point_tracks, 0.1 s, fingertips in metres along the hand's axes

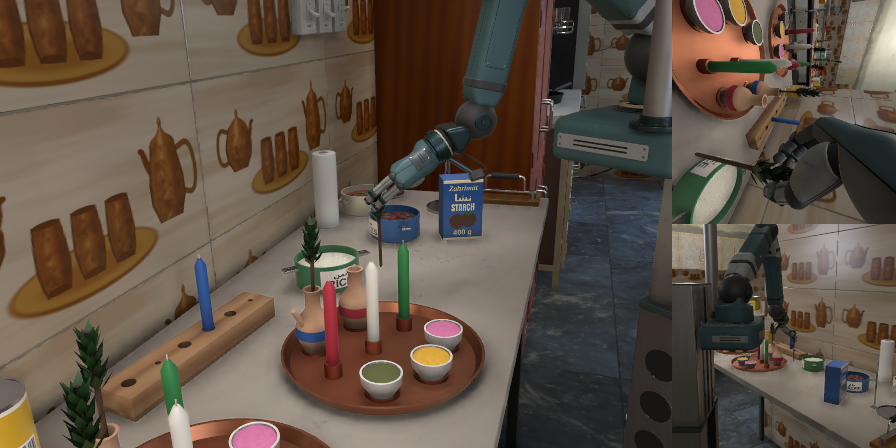R 86 -46 1142, -57 52 63, -60 26 -75, 26, tips 15 26 125, 24 67 126, 7 67 125. Base. Camera 529, -5 -95 -32
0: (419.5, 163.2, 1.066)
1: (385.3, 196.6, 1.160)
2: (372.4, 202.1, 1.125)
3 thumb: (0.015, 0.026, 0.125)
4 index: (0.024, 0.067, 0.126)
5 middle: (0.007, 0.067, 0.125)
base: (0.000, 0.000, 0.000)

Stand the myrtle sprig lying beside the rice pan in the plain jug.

0: (416.8, 147.3, 1.035)
1: (378.5, 184.6, 1.120)
2: (369.8, 187.8, 1.096)
3 thumb: (0.016, 0.030, 0.124)
4 index: (0.024, 0.065, 0.125)
5 middle: (0.007, 0.066, 0.125)
